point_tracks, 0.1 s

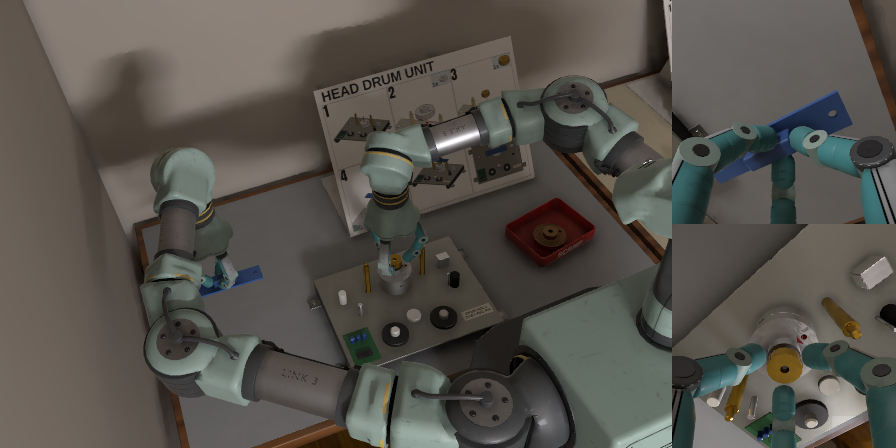R 103 60 1273, 9 69 72, 64 51 -57, 31, tips 0 -24 146, 20 12 146, -20 12 146. L -203 91 1214, 9 69 72, -94 30 -17, 12, tips 0 13 145, 12 -7 146, -12 -8 146. Base. Camera 1066, -9 -69 -72
0: (390.4, 209.5, 1.187)
1: (383.0, 249.0, 1.288)
2: (402.8, 264.4, 1.259)
3: (0.000, -0.024, 0.146)
4: (0.020, 0.012, 0.146)
5: (-0.020, 0.012, 0.146)
10: (199.7, 228.5, 1.127)
11: (206.3, 279.6, 1.211)
12: (224.5, 273.7, 1.216)
13: (0.000, 0.013, 0.145)
14: (0.012, -0.007, 0.146)
15: (-0.012, -0.008, 0.146)
base: (0.000, 0.000, 0.000)

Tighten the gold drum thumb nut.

0: (390.5, 209.2, 1.187)
1: (378.2, 255.8, 1.277)
2: (407.1, 256.6, 1.270)
4: (0.020, 0.011, 0.146)
5: (-0.020, 0.011, 0.146)
10: (199.6, 228.4, 1.127)
11: (209.7, 278.4, 1.212)
12: (221.2, 274.7, 1.215)
13: (0.000, 0.005, 0.141)
14: (-0.004, -0.001, 0.136)
15: (0.005, -0.001, 0.136)
